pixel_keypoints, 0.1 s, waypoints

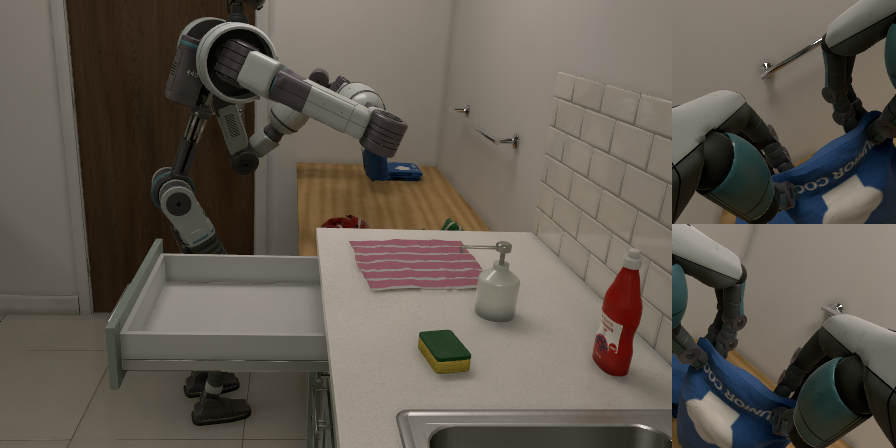R 145 -356 2399, 18 77 61, 84 -45 31, 6, tips 23 48 151, 29 73 154, 6 76 153. L 116 -397 2506, 33 91 27, -94 33 5, 4, tips 22 -49 152, 30 -73 154, 5 -73 154. Base. Camera 1503, 5 -94 -33

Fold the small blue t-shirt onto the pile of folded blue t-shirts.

R532310505534354505538352504t500505498i500494498m500499499 L519301505526344504529343505t501490497i499508498m500503499 B500500500
